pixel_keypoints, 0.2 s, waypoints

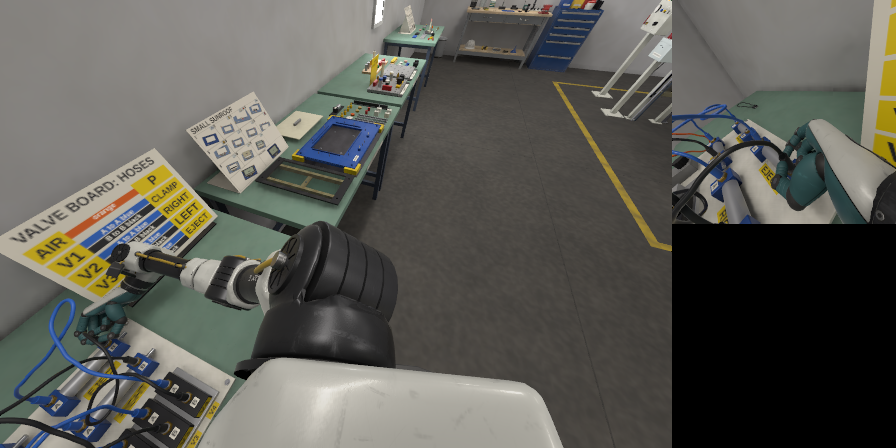R -572 293 552, 10 97 -22, -99 8 -10, 1, tips 20 37 104, 18 59 108, 6 46 62, -10 43 56, -22 42 51. Base. Head -85 49. Camera 680, 0 -66 -75

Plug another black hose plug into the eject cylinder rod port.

R276603519274677518267679520t500518489i505478485m500500499r500501499l500500500 B500499501
